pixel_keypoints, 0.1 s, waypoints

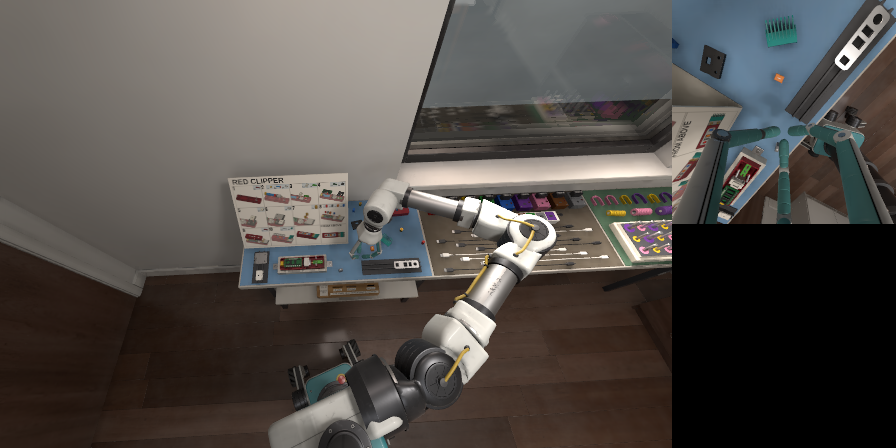R 88 113 1001, -12 54 83, 14 84 -53, 13, tips 0 -13 198, 12 7 198, -11 6 198. Base. Head -22 60. Camera 1009, 0 -49 -87

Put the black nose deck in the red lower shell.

R550518504540535506540551498t500497501i503501501m497502501 B500500500 E502500
